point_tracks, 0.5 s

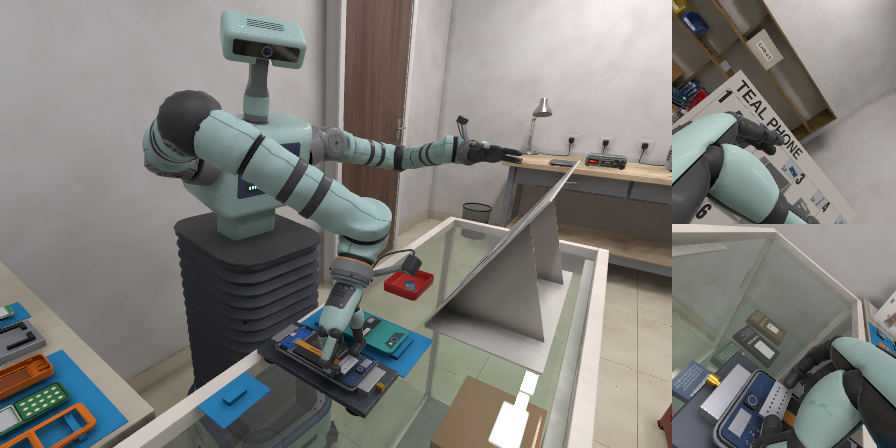R 13 198 507, 11 97 22, -61 24 -76, 18, tips 14 18 91, 14 59 92, 5 37 55. L 359 -165 819, -35 14 -93, -91 -30 30, 81, tips 13 10 103, 18 -89 104, 3 -89 105. Base. Camera 393, 2 -94 -34
0: (334.9, 284.9, 0.480)
1: (352.2, 357.8, 0.521)
2: (336.3, 372.3, 0.493)
3: (0.014, 0.018, 0.091)
4: (0.014, 0.059, 0.092)
5: (0.005, 0.037, 0.055)
10: (491.4, 151.8, 0.930)
11: (471.5, 144.6, 0.834)
12: (517.7, 155.1, 0.804)
13: (0.013, 0.010, 0.103)
14: (0.018, -0.089, 0.104)
15: (0.003, -0.089, 0.105)
base: (0.000, 0.000, 0.000)

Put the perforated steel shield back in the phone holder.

0: (332.7, 290.2, 0.487)
1: (349.6, 365.5, 0.519)
2: (340.0, 374.4, 0.502)
3: (0.014, 0.021, 0.089)
4: (0.015, 0.054, 0.090)
10: (491.4, 151.8, 0.930)
11: (471.5, 144.6, 0.834)
12: (517.8, 155.2, 0.804)
